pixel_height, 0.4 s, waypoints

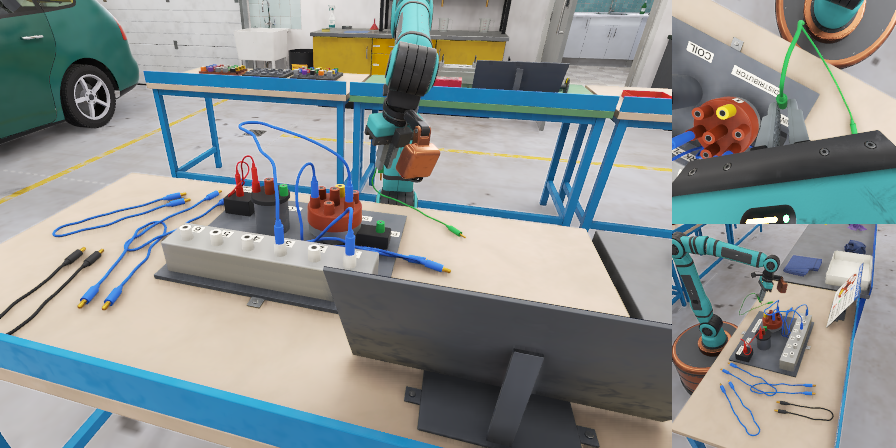R 108 334 851, -14 94 31, 91 0 40, 11. Base. Camera 485, 0 50 87, 100 0 0

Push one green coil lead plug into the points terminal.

R386180141523442519489 B500500500
